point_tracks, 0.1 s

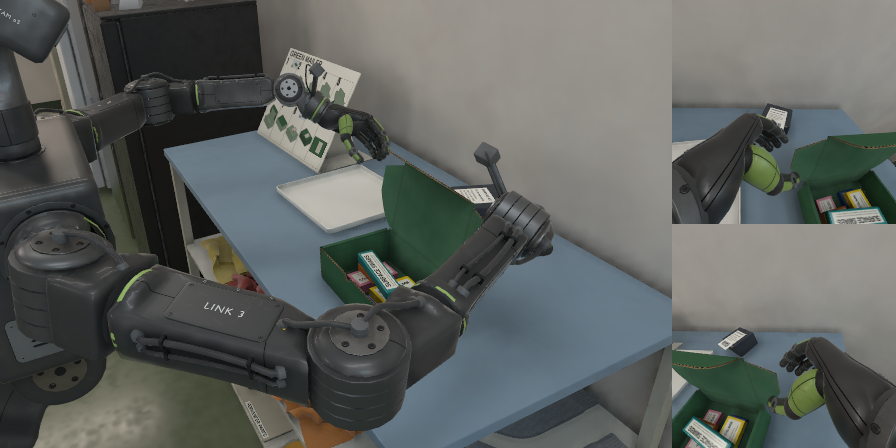R 253 18 925, -28 29 92, 91 -23 35, 47, tips 15 15 125, 21 78 125, 4 78 125, -13 78 121, -28 80 109. L 75 -147 1233, 41 88 -24, -85 27 -45, 47, tips 15 -16 125, 21 -78 125, 4 -78 125, -12 -78 121, -27 -80 109. Base. Camera 1437, -3 -88 -48
0: (540.6, 211.3, 0.815)
1: (477.5, 239.5, 0.914)
2: (512.2, 229.3, 0.937)
3: (0.015, 0.015, 0.125)
4: (0.021, 0.078, 0.125)
5: (0.004, 0.078, 0.125)
6: (-0.013, 0.078, 0.121)
7: (-0.028, 0.080, 0.109)
10: (347.2, 105.7, 1.262)
11: (357.4, 156.6, 1.218)
12: (383.7, 149.6, 1.248)
13: (0.015, -0.016, 0.125)
14: (0.021, -0.078, 0.125)
15: (0.004, -0.078, 0.125)
16: (-0.012, -0.078, 0.121)
17: (-0.027, -0.080, 0.109)
base: (0.000, 0.000, 0.000)

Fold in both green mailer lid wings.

0: (543.1, 210.9, 0.815)
1: (479.6, 237.3, 0.915)
2: (514.8, 228.1, 0.938)
4: (0.021, 0.077, 0.125)
10: (347.2, 105.6, 1.261)
11: (357.4, 156.6, 1.217)
12: (383.8, 149.6, 1.247)
13: (0.015, -0.015, 0.124)
15: (0.004, -0.079, 0.125)
16: (-0.013, -0.079, 0.122)
17: (-0.027, -0.081, 0.109)
